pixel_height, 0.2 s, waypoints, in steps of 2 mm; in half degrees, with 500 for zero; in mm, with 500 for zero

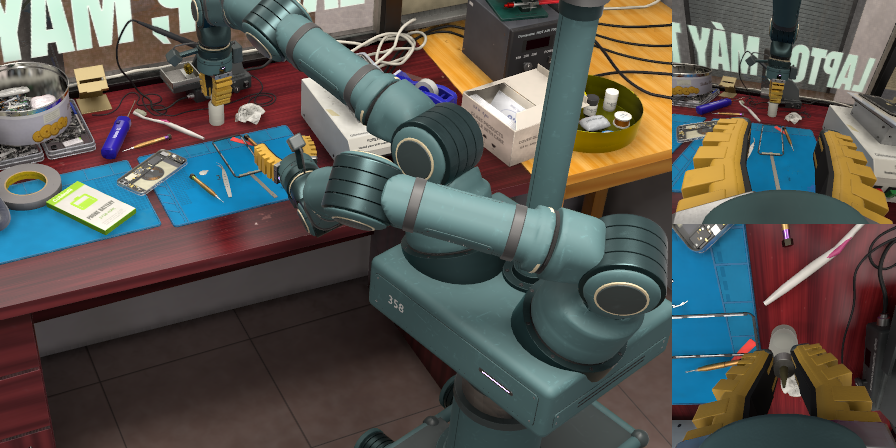R -205 1215 1969, 0 100 0, -52 0 85, 13. L -58 1134 1660, -38 0 93, 93 0 38, 54. Camera 2053, 2 62 79, 100 -3 0

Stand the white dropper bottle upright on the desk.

R214101410500500500493 L281148460500500500499
